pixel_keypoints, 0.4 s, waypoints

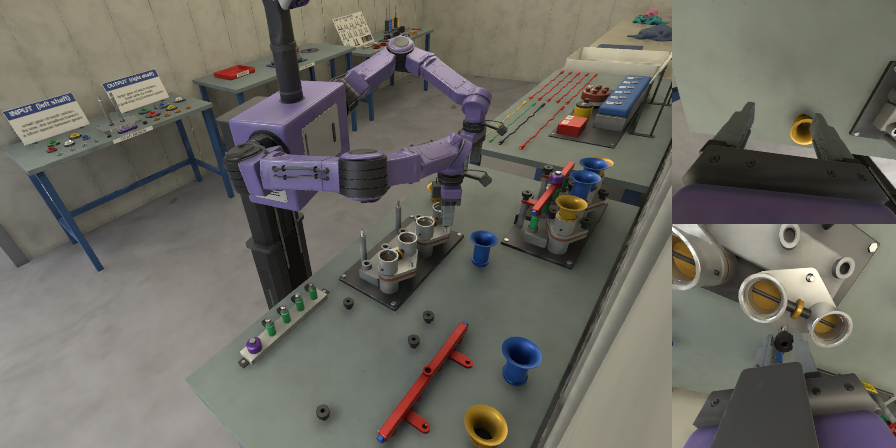R 315 -17 1077, 9 80 59, 12 -60 79, 27. L 456 -207 1295, 10 80 59, -67 49 -56, 78. Base. Camera 781, -10 -80 -59

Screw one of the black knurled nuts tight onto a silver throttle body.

R612440508609497517608491497 L635359500 B500500500
